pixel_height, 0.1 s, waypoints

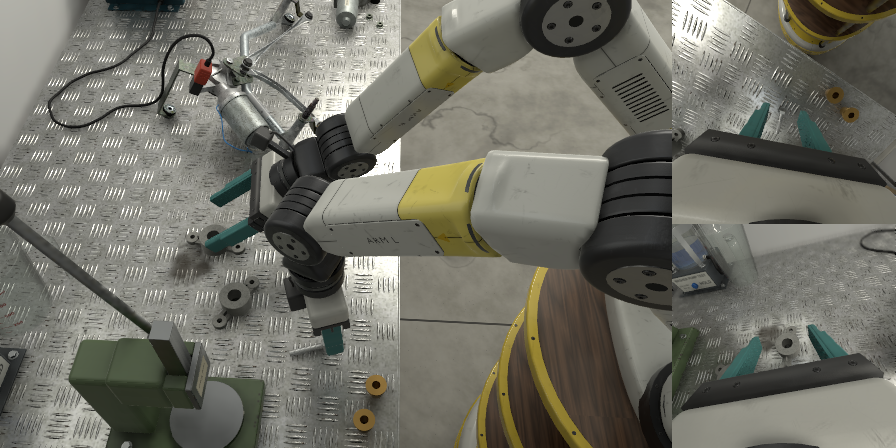R -203 782 594, -79 61 -3, -4 0 100, 80. L -21 788 404, 7 100 2, 23 0 -97, 50. Camera 848, -1 80 60, 100 2 0

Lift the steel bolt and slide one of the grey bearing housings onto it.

R217220066500499500492 L328327060500500500490
